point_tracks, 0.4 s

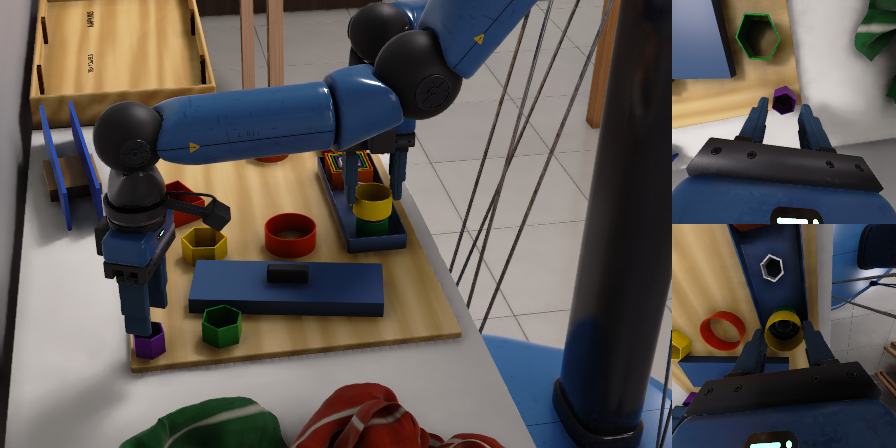R 49 -46 1466, -2 85 53, 98 -8 17, 51. L -217 99 1257, -1 85 53, -21 52 -83, 43. Base. Camera 1550, 2 -85 -53
0: (375.5, 107.6, 1.402)
1: (345.7, 190.6, 1.460)
2: (397.9, 186.6, 1.472)
10: (136.9, 220.7, 1.193)
11: (135.6, 325.9, 1.231)
12: (154.9, 293.8, 1.283)
base: (0.000, 0.000, 0.000)

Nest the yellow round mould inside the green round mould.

0: (374.9, 124.2, 1.415)
1: (346.8, 205.7, 1.473)
2: (395.8, 201.8, 1.485)
10: (137.7, 233.7, 1.203)
11: (136.3, 337.7, 1.240)
12: (155.5, 305.3, 1.293)
